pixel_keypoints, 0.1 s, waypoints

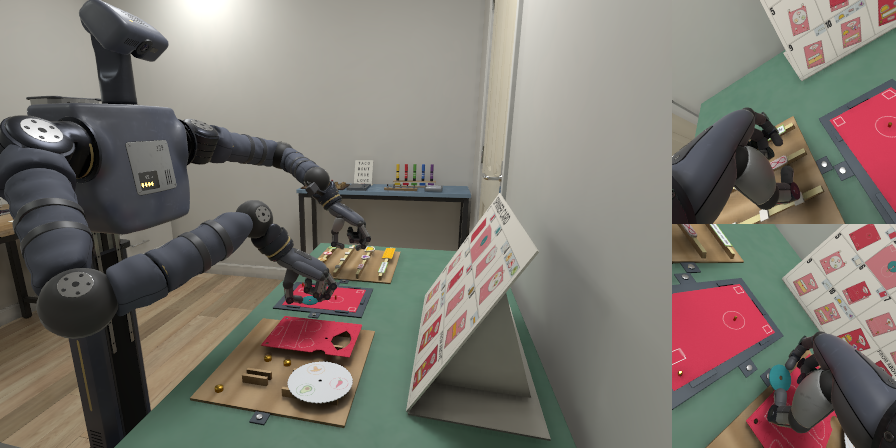R -55 170 833, 1 97 25, 99 -5 16, 16, tips 18 26 106, 17 69 107, 7 45 62, -10 43 56, -22 42 51. L 39 75 1089, -2 100 8, -97 -4 25, 17, tips 17 -25 106, 17 -69 108, 6 -43 74, -10 -40 66, -21 -39 60. Camera 412, -2 -97 -24

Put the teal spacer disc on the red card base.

R490524592487598593496598583t501511496i502490496m500500500r500500500l501499500 L514474499508538499518540501t500500500i500500500m500500499r500500500l501500499
